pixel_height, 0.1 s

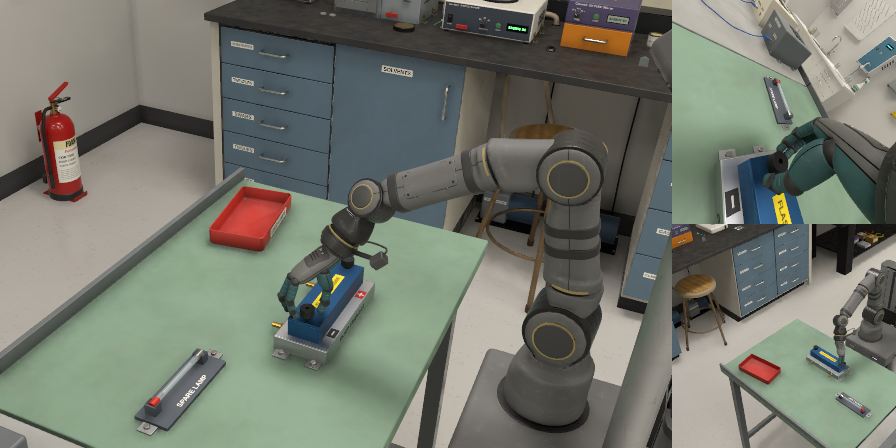R -9 758 1020, 1 100 0, -96 1 -27, 31, tips 13 17 105, 18 61 105, 4 61 105. Base. Camera 842, 3 50 86, 100 -5 0

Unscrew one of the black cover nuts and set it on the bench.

R307308085500549501499t500500500i500500500m500500500 B500500500
